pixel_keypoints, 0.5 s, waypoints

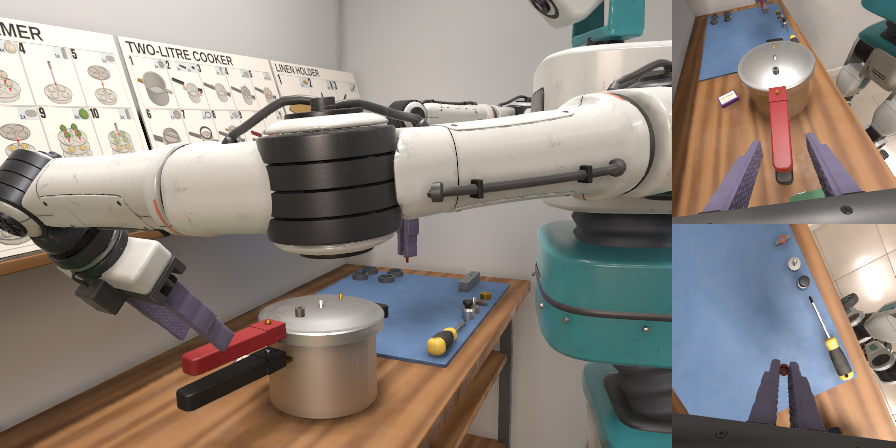R 141 50 1161, 3 98 17, 47 14 -87, 12. L -160 127 692, 42 60 69, 82 7 -57, 60. Base. Camera 412, -3 -99 -16

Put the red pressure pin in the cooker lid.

R518431340517535339523538346 L298579500388669500342651500 B500500500
